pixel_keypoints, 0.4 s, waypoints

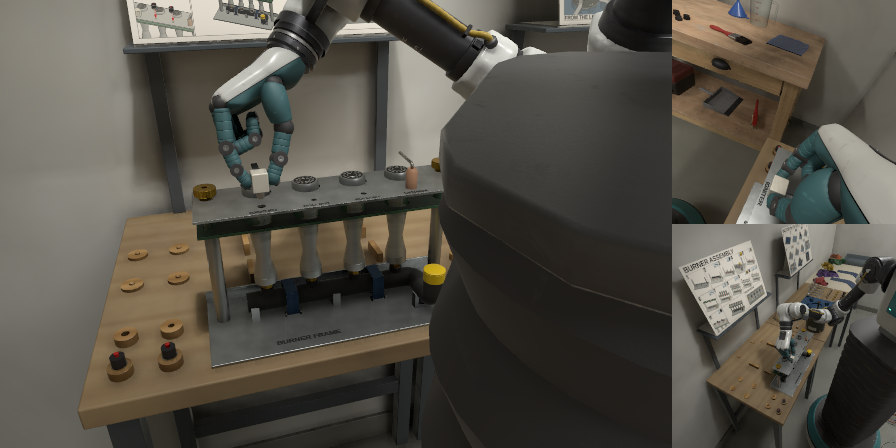R -85 -53 524, 12 99 8, -96 13 -23, 6, tips 16 31 124, 16 59 125, 7 45 63, -11 43 56, -22 42 51. Base. Camera 393, -2 -90 -44

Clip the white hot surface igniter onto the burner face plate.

R406260503430426502412428504t502512497i501488496m500499500r500500500l500500500 B500500500
